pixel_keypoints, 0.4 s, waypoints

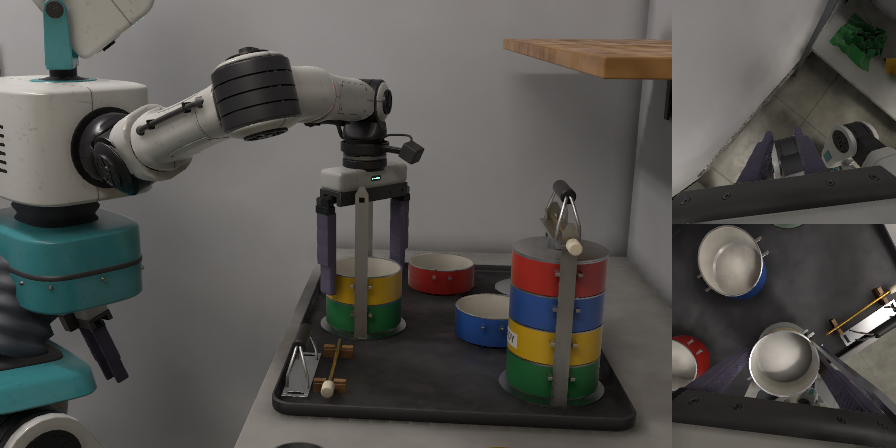R 41 78 1227, 0 97 24, -77 15 -62, 124. L -438 296 1644, 36 90 27, 64 -2 -77, 40. Base. Camera 1265, 0 -97 -24

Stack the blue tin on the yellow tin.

R533419498570527495494551499 L254643500286723500274718500 B500500500
